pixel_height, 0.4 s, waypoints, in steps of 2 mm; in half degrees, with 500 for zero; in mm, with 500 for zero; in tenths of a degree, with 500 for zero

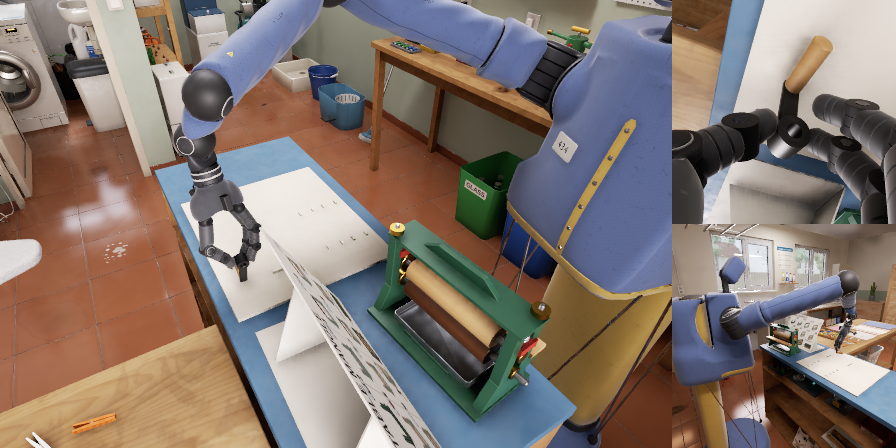R -222 630 678, 18 96 -21, 68 3 74, 22, tips 0 -16 176, 15 31 178, -15 27 180. Base. Camera 1595, 0 62 78, 100 0 0

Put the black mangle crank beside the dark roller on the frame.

R232252482496500498486t500505498i500500501m500493498 B500499500
